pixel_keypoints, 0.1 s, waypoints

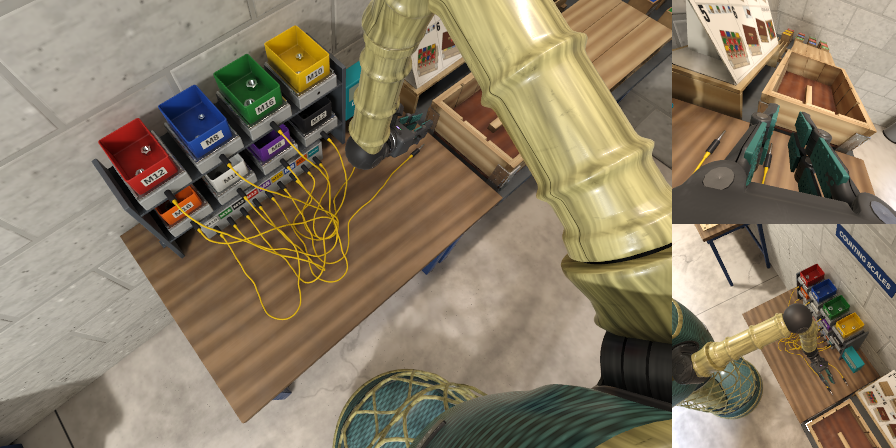R 215 -255 1016, 66 -39 64, 69 66 -30, 25. Camera 984, -2 -40 -92

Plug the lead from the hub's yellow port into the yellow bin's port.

R553391550571364547583379548
